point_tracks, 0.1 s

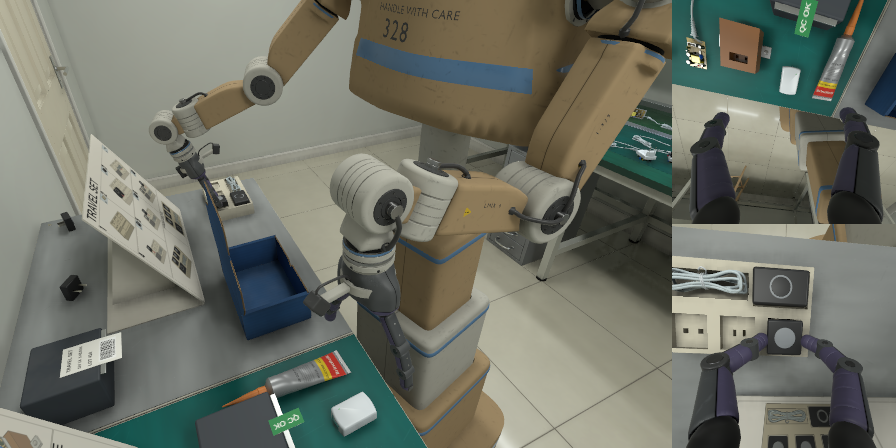R -337 -72 1135, 34 70 62, 43 47 -77, 37, tips 0 -26 146, 0 27 146. L 40 163 548, 2 83 56, -65 -42 64, 126, tips 0 75 146, 0 -74 147. Base. Camera 1480, -1 -83 -56
0: (191.1, 163.6, 1.061)
1: (213.2, 193.4, 1.157)
2: (217.3, 201.9, 1.114)
3: (0.000, -0.026, 0.146)
4: (0.000, 0.027, 0.146)
10: (366.8, 276.2, 0.481)
11: (330.0, 312.5, 0.595)
12: (405.0, 378.5, 0.502)
13: (0.000, 0.075, 0.146)
14: (0.000, -0.074, 0.147)
base: (0.000, 0.000, 0.000)

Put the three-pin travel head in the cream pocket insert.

0: (191.4, 165.1, 1.063)
1: (213.9, 195.8, 1.154)
2: (217.0, 202.1, 1.122)
3: (0.000, -0.017, 0.143)
4: (0.000, 0.012, 0.142)
10: (366.7, 276.3, 0.481)
11: (329.8, 312.4, 0.595)
12: (404.8, 378.5, 0.502)
